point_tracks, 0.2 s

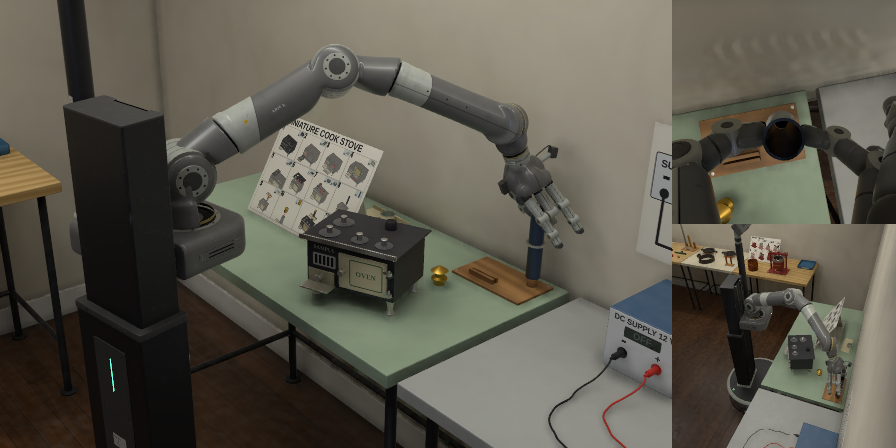R 482 -12 2160, 39 76 52, 42 36 -83, 28, tips 0 -27 157, 30 106 170, 0 24 159, -30 106 170. Base. Camera 1057, 0 -91 -41
0: (524.4, 178.3, 2.097)
1: (532.8, 214.4, 2.180)
2: (545.0, 221.6, 2.140)
3: (0.000, -0.027, 0.157)
4: (0.030, 0.106, 0.170)
5: (0.000, 0.024, 0.159)
6: (-0.030, 0.106, 0.170)
base: (0.000, 0.000, 0.000)

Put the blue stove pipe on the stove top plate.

0: (524.8, 173.2, 2.091)
1: (535.0, 210.7, 2.168)
2: (543.4, 215.7, 2.140)
3: (0.000, -0.010, 0.149)
4: (0.030, 0.099, 0.175)
5: (0.000, -0.003, 0.145)
6: (-0.030, 0.098, 0.175)
